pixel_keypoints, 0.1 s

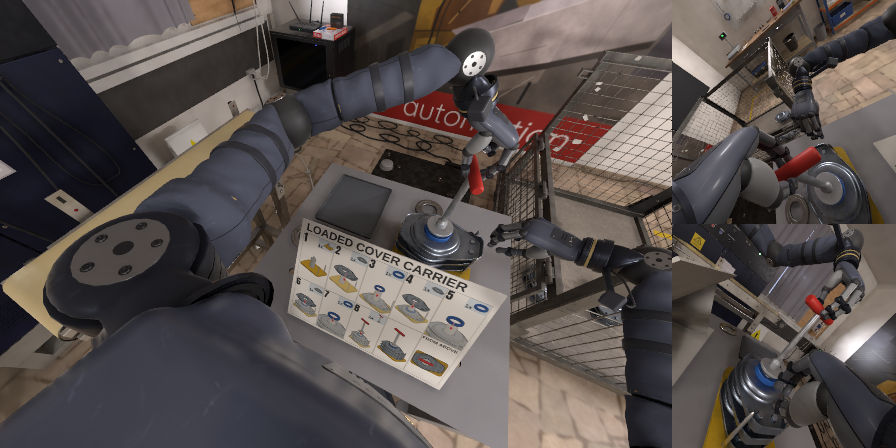R 400 54 560, -34 26 90, -64 -77 -2, 10, tips 15 35 124, 24 60 126, 6 59 125, -10 40 66, -22 39 60. L 300 -112 490, -1 59 81, -98 -18 12, 18, tips 16 -29 124, 24 -62 125, 7 -62 125, -10 -43 56, -22 -42 51. Base. Head 38 54. Camera 1356, 0 -59 -81

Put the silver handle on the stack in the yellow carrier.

R719516500665540500655522499t500499500i499500500m500500500r500500500l500500500 L671342503631421501643423505t503472489i497515495m498514494r500500500l500500500 B500500500
